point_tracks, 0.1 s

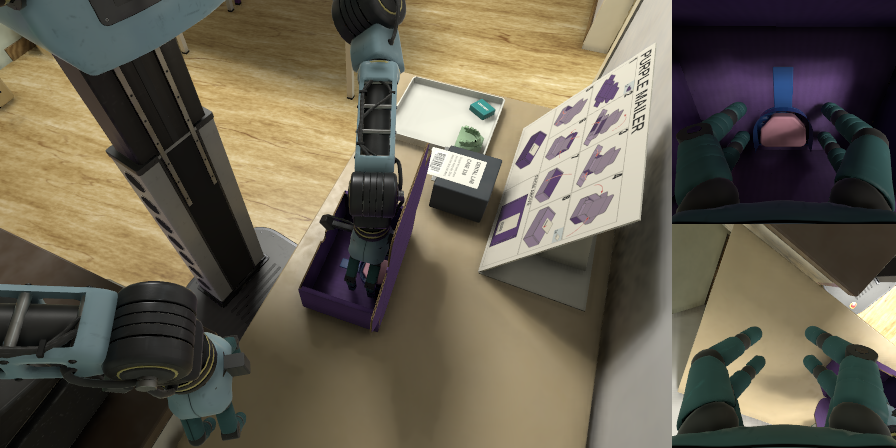R -141 214 532, 4 56 82, -15 -81 56, 44, tips 19 -30 131, 19 30 131, -19 30 131, -19 -30 131. L 65 81 806, 5 56 82, 36 -78 51, 78, tips 19 47 131, 19 -47 131, -19 -48 131, -19 48 131. Base. Camera 1535, -5 -56 -83
0: (191.8, 366.8, 0.433)
1: (222.7, 421.4, 0.514)
2: (222.8, 368.4, 0.550)
3: (0.019, -0.030, 0.131)
4: (0.019, 0.030, 0.131)
5: (-0.019, 0.030, 0.131)
6: (-0.019, -0.030, 0.131)
10: (370.5, 231.1, 0.707)
11: (377.0, 245.1, 0.831)
12: (360.6, 287.8, 0.781)
13: (0.019, 0.047, 0.131)
14: (0.019, -0.047, 0.131)
15: (-0.019, -0.048, 0.131)
16: (-0.019, 0.048, 0.131)
base: (0.000, 0.000, 0.000)

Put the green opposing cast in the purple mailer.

0: (192.0, 366.6, 0.433)
1: (222.7, 421.3, 0.514)
2: (222.8, 368.4, 0.550)
6: (-0.019, -0.029, 0.130)
10: (370.2, 229.3, 0.703)
11: (376.9, 243.5, 0.827)
12: (360.2, 286.5, 0.777)
13: (0.019, 0.048, 0.131)
15: (-0.019, -0.047, 0.131)
